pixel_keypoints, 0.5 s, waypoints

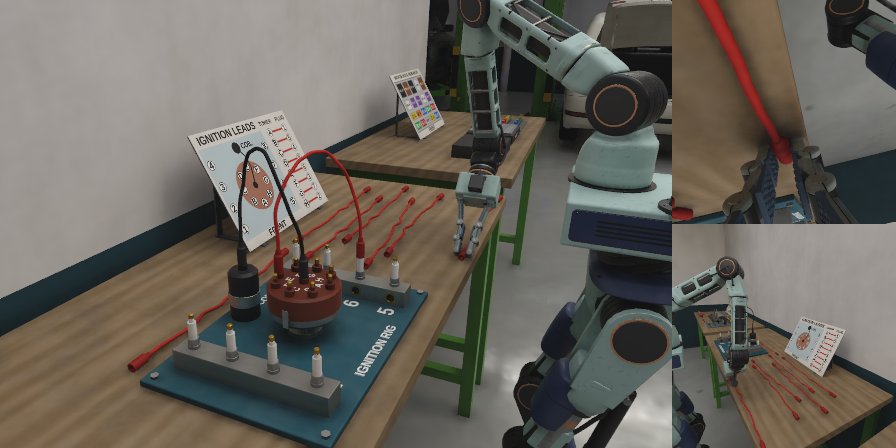R 296 54 1216, -30 89 -35, 91 15 -40, 15. Base. Camera 1328, 0 -93 -36

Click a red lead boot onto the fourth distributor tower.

R637454494622521492631523497 B500500500
